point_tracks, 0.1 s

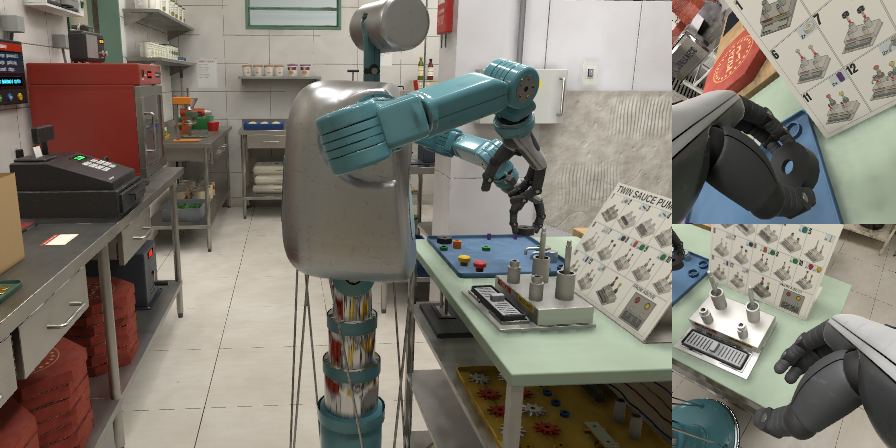R 302 -63 1110, -36 71 61, 93 29 21, 40, tips 15 19 125, 21 74 125, 4 74 125. L 505 12 1620, 0 97 23, -94 8 -32, 43, tips 15 -16 124, 23 -74 125, 6 -74 125. Base. Camera 529, 0 -97 -23
0: (537.3, 136.4, 1.037)
1: (485.9, 183.7, 1.103)
2: (514.8, 193.7, 1.116)
3: (0.015, 0.019, 0.125)
4: (0.021, 0.074, 0.125)
5: (0.004, 0.074, 0.125)
10: (527.9, 182.8, 1.592)
11: (514.5, 228.3, 1.609)
12: (534.6, 226.4, 1.630)
13: (0.015, -0.016, 0.124)
14: (0.023, -0.074, 0.125)
15: (0.006, -0.074, 0.125)
base: (0.000, 0.000, 0.000)

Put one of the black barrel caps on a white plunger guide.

0: (537.4, 136.3, 1.036)
1: (486.1, 183.5, 1.103)
2: (515.0, 193.5, 1.116)
5: (0.004, 0.074, 0.124)
10: (535.4, 173.8, 1.540)
11: (523.8, 220.6, 1.560)
12: (539.5, 219.3, 1.576)
13: (0.016, -0.025, 0.123)
14: (0.023, -0.069, 0.124)
15: (0.006, -0.068, 0.124)
